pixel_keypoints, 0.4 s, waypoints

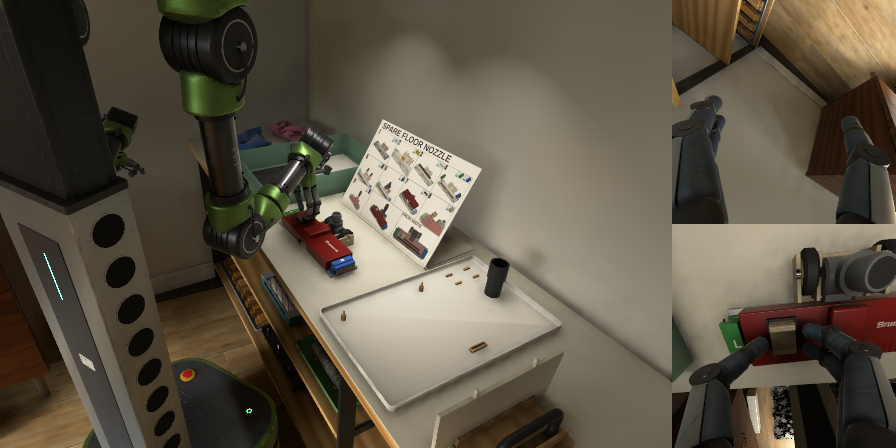R -89 -41 1328, 1 87 50, 53 42 -74, 37, tips 0 -26 144, 12 28 146, -12 28 146. L -682 -129 1442, -15 49 86, -53 69 -49, 126, tips 0 75 145, 12 -74 147, -12 -74 147. Base. Camera 1529, 2 -85 -53

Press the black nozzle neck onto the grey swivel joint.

R484398454479449464492466447t500488502i500509501m500510500 L277404500269461500304417500
